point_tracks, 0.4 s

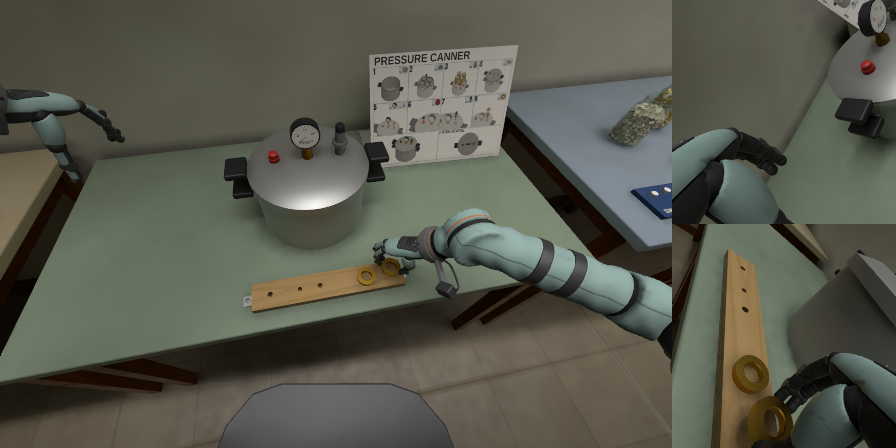R 122 92 578, -1 58 82, -87 -41 28, 36, tips 13 16 104, 18 65 105, 3 65 105. L -360 -105 397, -1 57 82, -17 81 -57, 76, tips 13 5 105, 18 -84 105, 3 -84 105. Base. Head 0 45. Camera 577, 0 -58 -82
0: (402.4, 235.5, 0.479)
1: (402.8, 270.9, 0.570)
2: (378.9, 259.2, 0.586)
3: (0.013, 0.016, 0.104)
4: (0.018, 0.065, 0.105)
5: (0.003, 0.065, 0.105)
10: (16.6, 68.8, 0.298)
11: (71.5, 175.5, 0.369)
12: (115.7, 133.2, 0.424)
13: (0.013, 0.005, 0.105)
14: (0.018, -0.084, 0.105)
15: (0.003, -0.084, 0.105)
base: (0.000, 0.000, 0.000)
head: (-0.002, 0.785)

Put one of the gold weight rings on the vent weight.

0: (405.6, 191.5, 0.415)
1: (401.7, 237.7, 0.507)
2: (382.0, 228.5, 0.519)
3: (0.014, 0.027, 0.102)
4: (0.017, 0.058, 0.104)
5: (0.003, 0.062, 0.105)
10: (16.2, 68.8, 0.298)
11: (71.1, 175.8, 0.369)
12: (115.6, 133.2, 0.424)
